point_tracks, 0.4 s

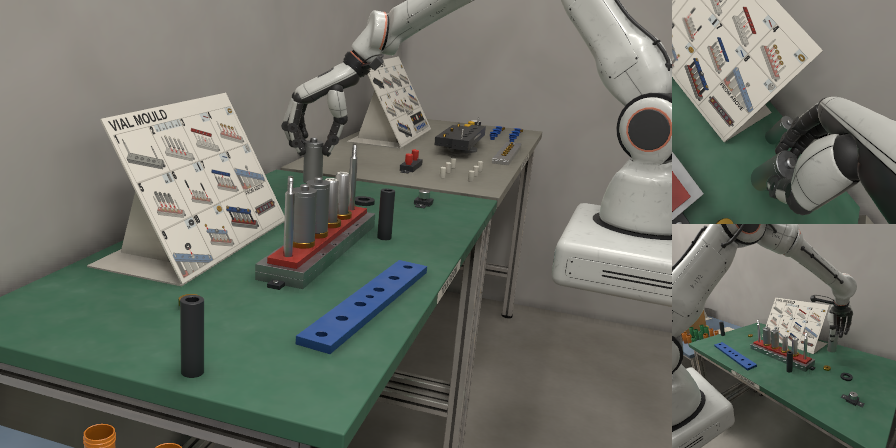R -47 -173 1659, -6 95 31, -100 -6 -1, 34, tips 22 41 175, 30 96 178, 5 96 178, -17 91 173, -39 94 155. Base. Camera 480, 5 -95 -30
0: (317.0, 92.5, 1.622)
1: (325.8, 146.9, 1.659)
2: (302.1, 145.4, 1.659)
3: (0.022, 0.041, 0.175)
4: (0.030, 0.096, 0.178)
5: (0.005, 0.096, 0.178)
6: (-0.017, 0.091, 0.173)
7: (-0.039, 0.094, 0.155)
base: (0.000, 0.000, 0.000)

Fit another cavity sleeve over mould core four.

0: (323.0, 74.2, 1.527)
1: (328.9, 132.1, 1.563)
2: (310.7, 131.0, 1.563)
3: (0.025, 0.073, 0.164)
4: (0.029, 0.076, 0.172)
5: (0.006, 0.083, 0.174)
7: (-0.039, 0.093, 0.155)
